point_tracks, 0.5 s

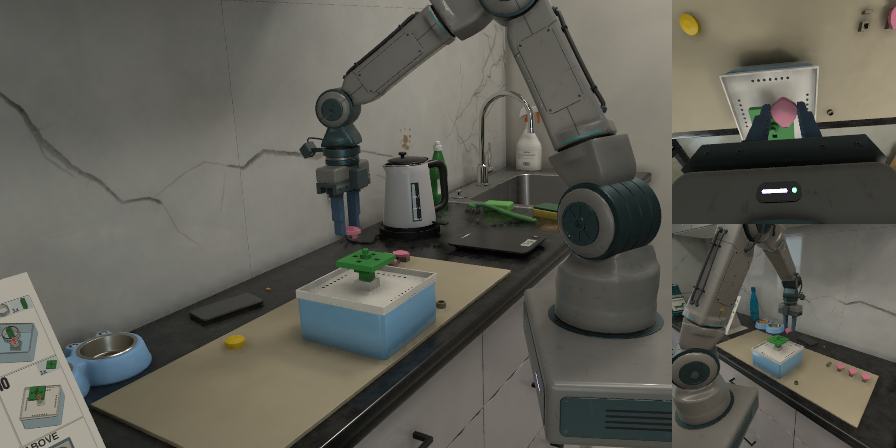R 22 4 1203, 8 97 25, 59 -24 77, 36. Base. Camera 506, -7 -97 -25
0: (341.7, 162.9, 1.174)
1: (337.7, 228.7, 1.182)
2: (354.5, 221.5, 1.225)
base: (0.000, 0.000, 0.000)

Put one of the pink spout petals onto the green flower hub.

0: (341.1, 172.1, 1.149)
1: (339.0, 238.5, 1.161)
2: (352.5, 232.5, 1.195)
